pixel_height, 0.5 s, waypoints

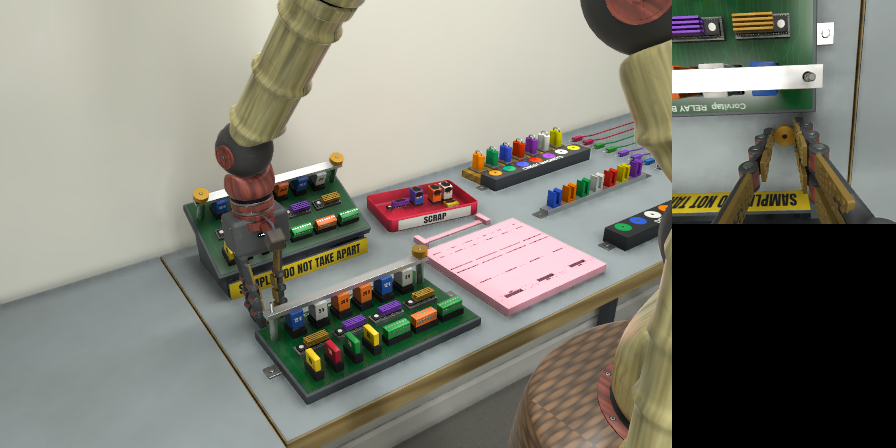R -144 565 807, 1 100 -1, -86 1 -51, 24. Base. Camera 589, -3 46 89, 100 6 0

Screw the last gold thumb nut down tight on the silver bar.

R264286070500439501490 B500500500
